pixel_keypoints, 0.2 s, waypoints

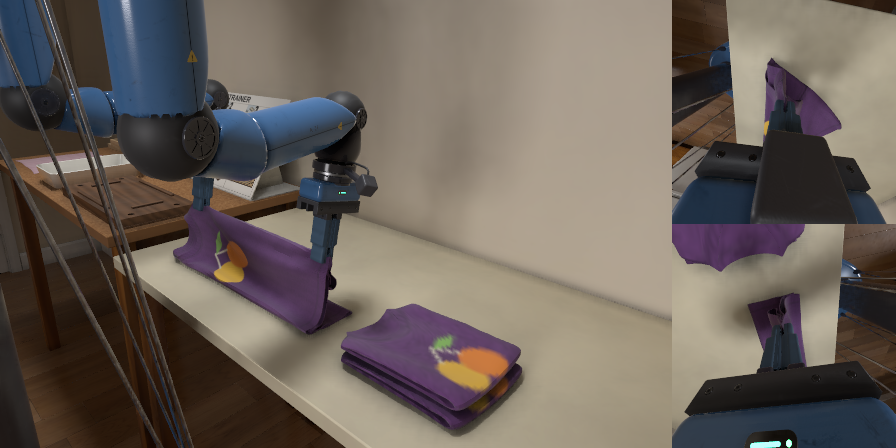R -23 49 798, -14 97 21, -70 6 -71, 4. L -289 -42 1046, -14 97 21, 70 -5 72, 4. Base. Camera 1199, 1 -94 -34

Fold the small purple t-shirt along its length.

R500436510496541512484543508 L375386508376469510363469505 B500500500
